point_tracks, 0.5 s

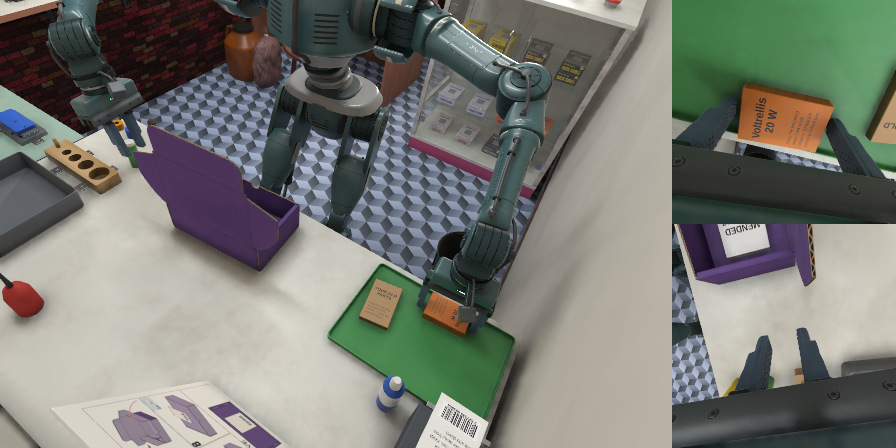R -421 -161 822, 14 75 65, -47 63 -62, 29. L 218 174 778, -8 67 73, -87 -41 28, 99. Base. Camera 1495, 8 -66 -74
0: (100.7, 88.6, 0.744)
1: (140.0, 139.0, 0.837)
2: (121.4, 150.9, 0.807)
10: (466.7, 276.6, 0.690)
11: (418.5, 298.0, 0.794)
12: (476.0, 326.6, 0.761)
base: (0.000, 0.000, 0.000)

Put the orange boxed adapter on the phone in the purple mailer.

10: (466.7, 276.5, 0.690)
11: (424.8, 301.0, 0.791)
12: (469.3, 323.2, 0.765)
